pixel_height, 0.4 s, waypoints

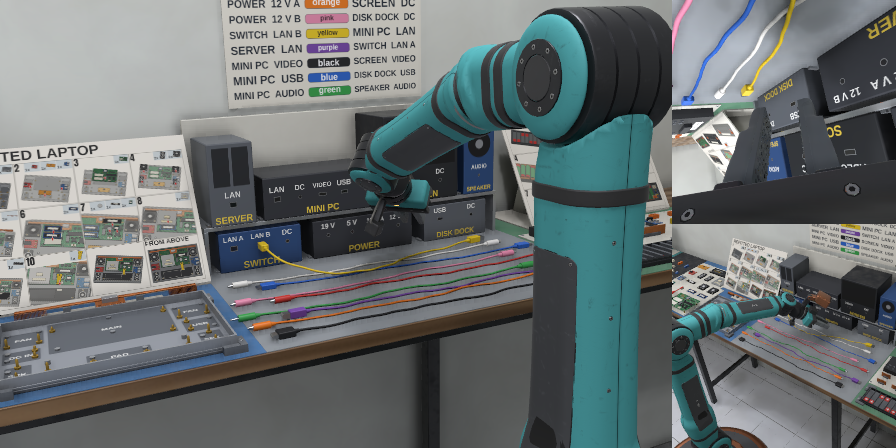R 138 319 1317, 33 60 73, -91 -1 42, 23. Camera 415, -1 24 97, 100 4 0

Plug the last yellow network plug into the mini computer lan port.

R463210084498547502500
